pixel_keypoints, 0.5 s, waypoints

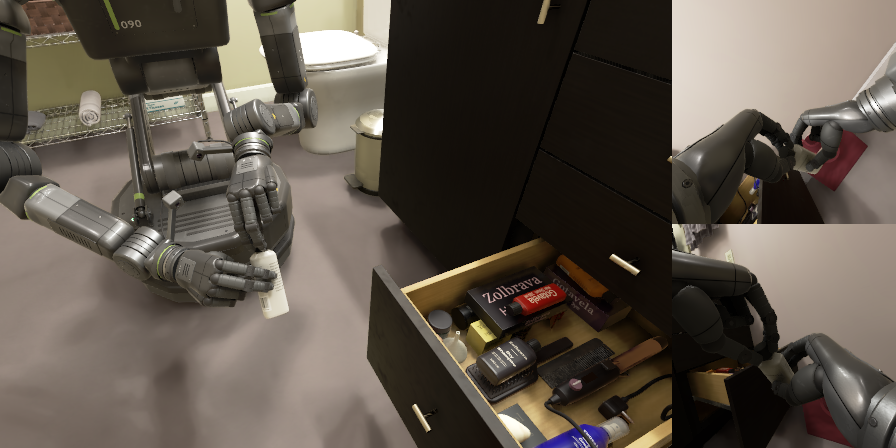R -116 88 647, 92 24 32, 32 6 -95, 19, tips 16 32 124, 24 65 125, 6 65 125, -10 43 56, -22 42 51. L -126 28 635, 23 96 14, 3 -15 99, 10, tips 16 -32 124, 24 -56 125, 5 -59 126, -10 -43 55, -22 -42 51. Camera 920, -1 -77 -63

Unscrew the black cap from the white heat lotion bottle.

R353557500427577490429581511t503530487i497483494m499486494r500500500l500500500 L401415499422523491420526507t500483494i498508497m501510495r500501500l500500500
